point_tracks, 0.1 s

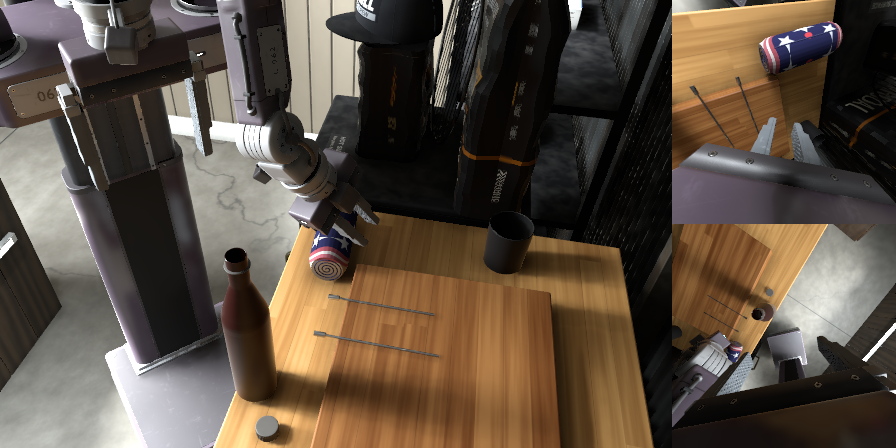R -205 -73 671, 0 74 68, -85 36 -40, 110. L 44 7 945, 49 44 75, 48 -86 20, 28. Camera 818, 0 -74 -68
0: (127.1, 59.1, 0.590)
1: (206.0, 140.2, 0.696)
2: (93.7, 176.9, 0.645)
10: (325.2, 190.2, 0.854)
11: (370.3, 214.0, 0.950)
12: (355.9, 240.4, 0.940)

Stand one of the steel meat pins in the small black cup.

0: (126.7, 59.0, 0.590)
1: (205.7, 140.0, 0.696)
2: (93.4, 176.9, 0.645)
10: (300.3, 219.6, 0.878)
11: (353.9, 236.0, 0.966)
12: (342.8, 263.7, 0.956)
